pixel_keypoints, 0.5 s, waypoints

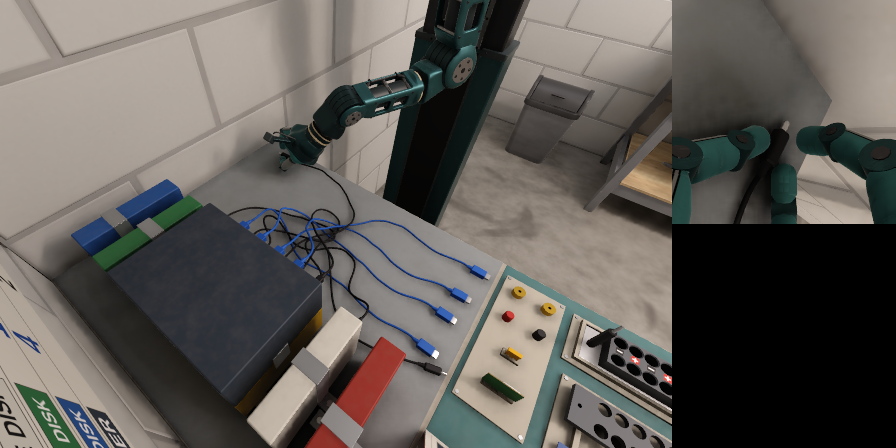R -130 -190 834, -51 -3 86, 45 -86 24, 22, tips 0 -20 152, 16 9 152, -16 9 152. Base. Camera 542, 3 -64 -77

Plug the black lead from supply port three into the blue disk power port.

R469381507447402507454386505t500502500i498499500m501499500
